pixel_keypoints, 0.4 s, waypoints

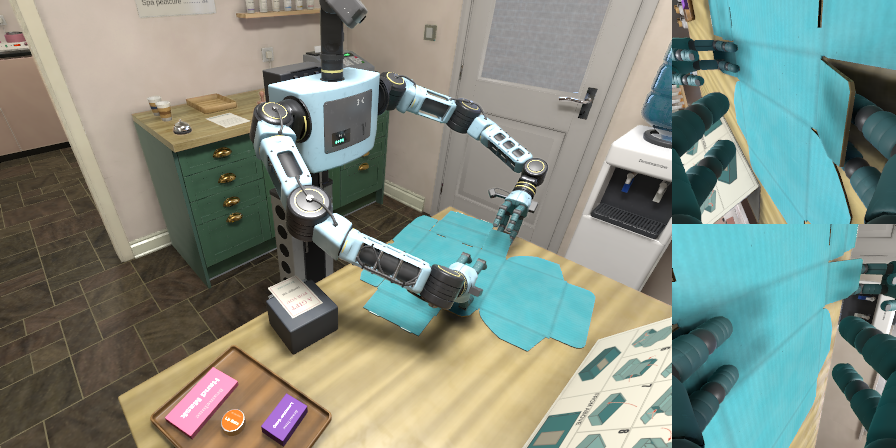R 324 137 902, 54 7 84, 32 -94 -13, 68, tips 19 -41 131, 19 43 131, -19 43 131, -19 -41 131. L 474 24 1050, -53 80 -26, 34 49 81, 70, tips 19 43 131, 19 -43 131, -19 -43 131, -19 43 131. Base. Camera 663, -1 -83 -55

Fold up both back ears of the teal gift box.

R618589503623610503638557502t500497500i500500500m500500500r500497501 L681451453662515457663489447t500501500i500500500m500500500r500500500 B500500500
